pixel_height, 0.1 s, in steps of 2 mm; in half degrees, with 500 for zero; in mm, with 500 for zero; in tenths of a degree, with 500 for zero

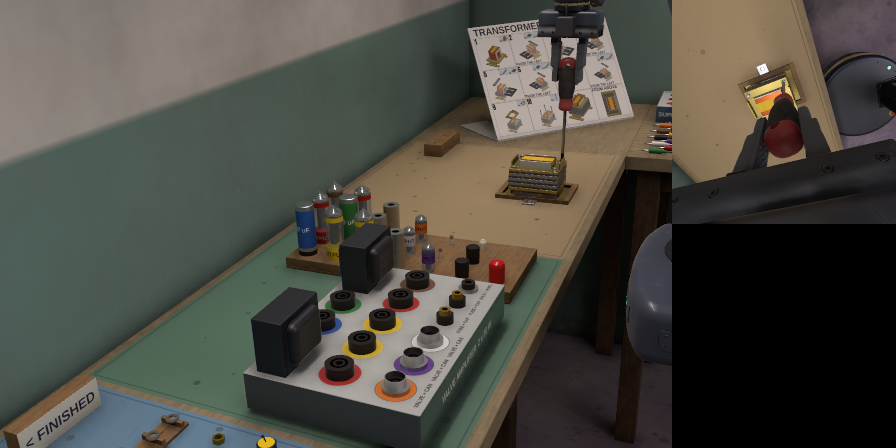R 427 295 1444, -2 100 -2, 85 1 -53, 33. Base. Camera 1329, -2 37 93, 100 7 0

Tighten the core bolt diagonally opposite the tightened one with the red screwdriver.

R567075516500561500491 B500500500
